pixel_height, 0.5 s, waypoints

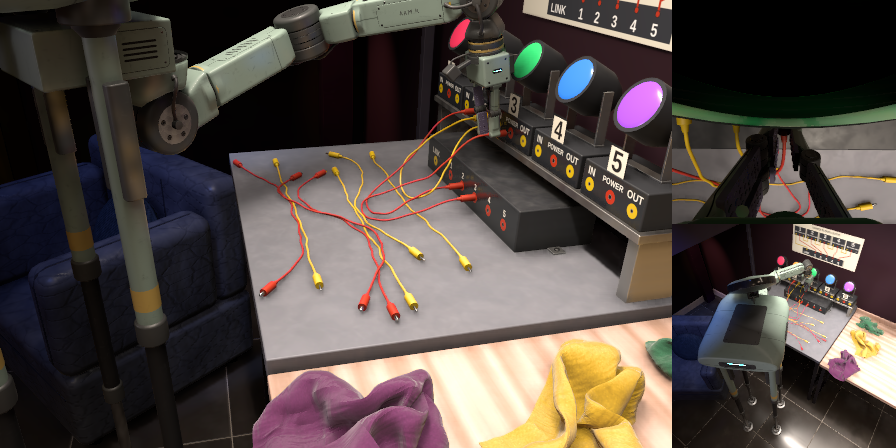R 303 357 1162, 18 98 4, 21 0 -98, 12. Base. Camera 516, 0 44 90, 100 0 0

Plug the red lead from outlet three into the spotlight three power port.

R497126158500500499488
